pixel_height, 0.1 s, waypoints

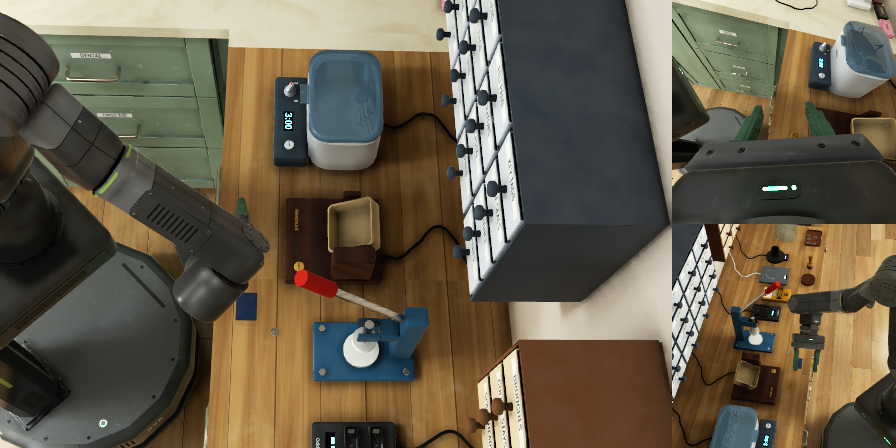R -123 1116 504, -3 63 78, 96 -20 20, 61. Camera 1275, 5 92 40, 100 -5 0

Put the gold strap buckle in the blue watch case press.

R247237086513542524500
